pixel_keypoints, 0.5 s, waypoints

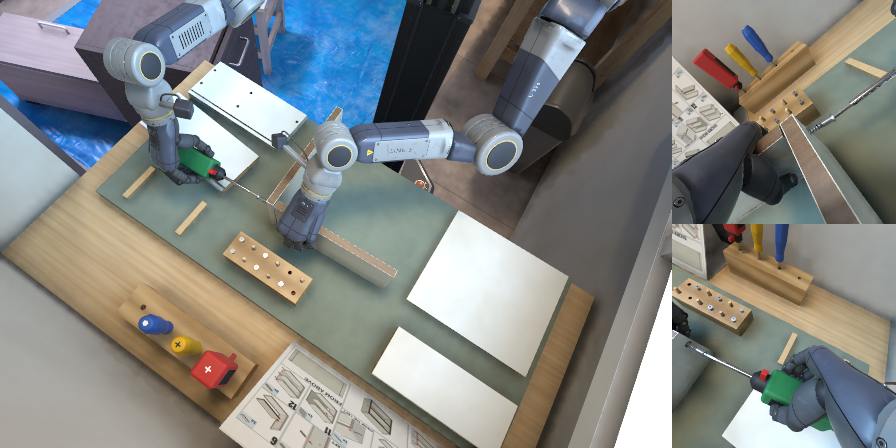R -278 -123 803, 41 14 90, -48 88 8, 36, tips 13 21 125, 21 72 126, 4 72 125, -13 72 122, -28 71 109. L -85 17 818, -5 33 94, 54 -79 30, 9, tips 16 -28 124, 21 -52 125, 7 -52 126, -12 -52 122, -27 -51 109. Base. Camera 840, 7 -35 -93

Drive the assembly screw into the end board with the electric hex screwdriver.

R322387498374400498365427497t502529491i499483496m501493498r501497500l501498500 L457483514463505511457517515t505454476i498524487m499516491r501506497l501502499 B500500500
